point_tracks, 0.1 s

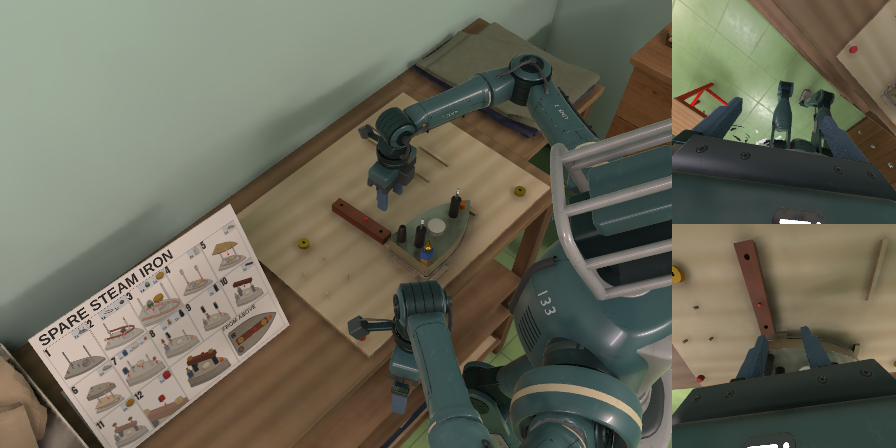R 116 -59 1618, 1 61 79, 61 -63 48, 46. L 115 237 1199, 0 61 79, 30 -75 58, 110. Base. Camera 1361, 0 -61 -79
0: (392.1, 157.7, 1.523)
1: (380.3, 205.3, 1.602)
2: (398.0, 186.3, 1.634)
10: (413.8, 334.8, 1.104)
11: (417.1, 337.5, 1.237)
12: (396.8, 408.7, 1.161)
base: (0.000, 0.000, 0.000)

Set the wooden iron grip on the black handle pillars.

0: (372.8, 164.2, 1.542)
1: (361.2, 210.7, 1.621)
2: (379.9, 192.4, 1.653)
10: (413.7, 334.9, 1.104)
11: (417.1, 337.5, 1.237)
12: (396.8, 408.8, 1.161)
